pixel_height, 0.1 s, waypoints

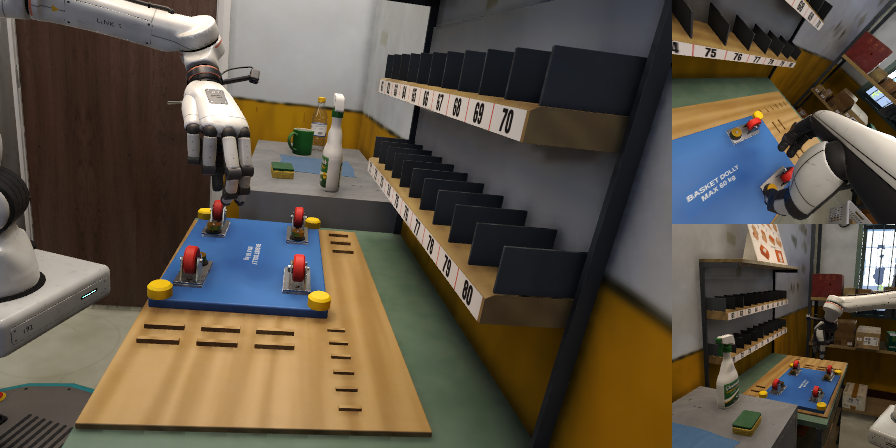R -182 241 873, 1 100 -1, 50 -1 -87, 70, tips 21 21 176, 34 112 178, 9 112 178, -14 57 93, -30 55 84. Base. Camera 423, 4 31 95, 99 -12 0

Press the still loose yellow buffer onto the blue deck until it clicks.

R222186182501498502501t500500500i500501500m500501500r500500500l500500500 B500501500
